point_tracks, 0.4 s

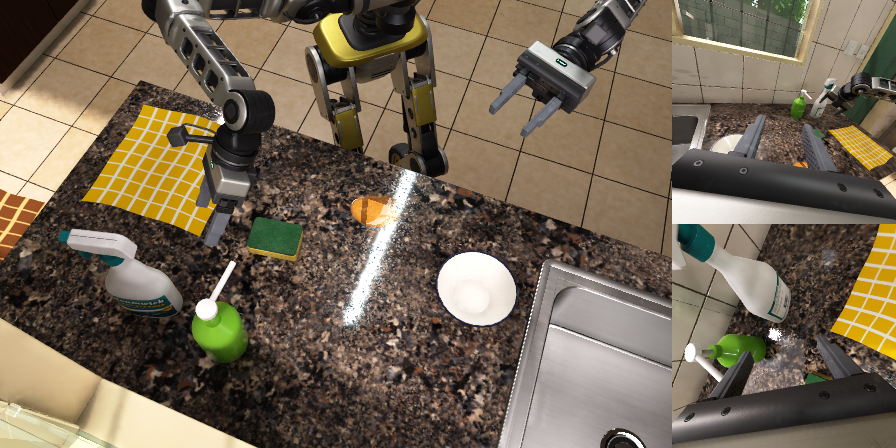R -213 -9 900, -41 75 52, -31 -65 69, 88. L 270 -164 828, -71 68 -17, -69 -64 33, 50. Camera 947, 1 -47 -88
0: (229.1, 159.3, 0.838)
1: (211.7, 239.6, 0.863)
2: (201.9, 197.6, 0.937)
10: (561.9, 66.2, 0.848)
11: (493.4, 102.7, 0.839)
12: (530.1, 129.1, 0.816)

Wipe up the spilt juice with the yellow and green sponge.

0: (221.2, 160.4, 0.838)
1: (219.1, 240.0, 0.879)
2: (218.0, 196.9, 0.956)
10: (562.0, 66.2, 0.848)
11: (493.4, 102.7, 0.839)
12: (530.1, 129.0, 0.816)
